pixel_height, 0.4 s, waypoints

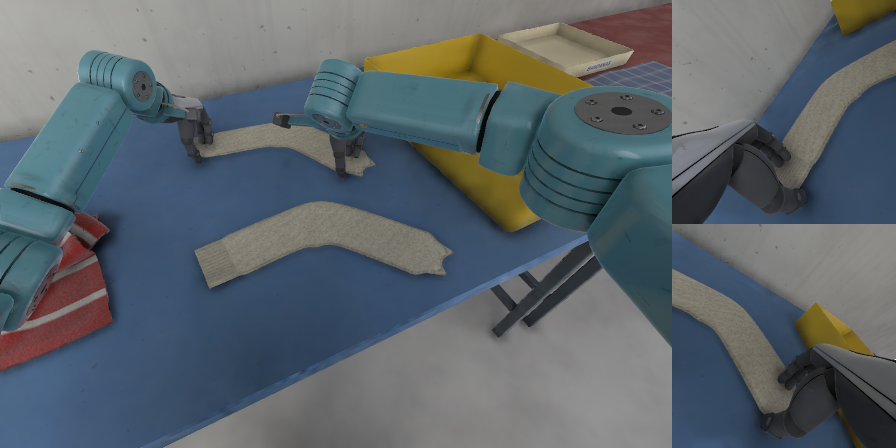R 21 392 494, 1 100 4, 32 -4 95, 46, tips 15 16 125, 21 77 126, 4 77 125. L -278 392 539, 0 100 4, -4 4 -100, 43, tips 15 -17 124, 21 -74 125, 4 -75 125. Base. Head 0 50. Camera 408, 0 77 64, 100 0 0

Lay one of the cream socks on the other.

R347158014500500500487t500506500i500491500m500492500 L203146012500500500478t500495500i500507500m500508500 B500500500
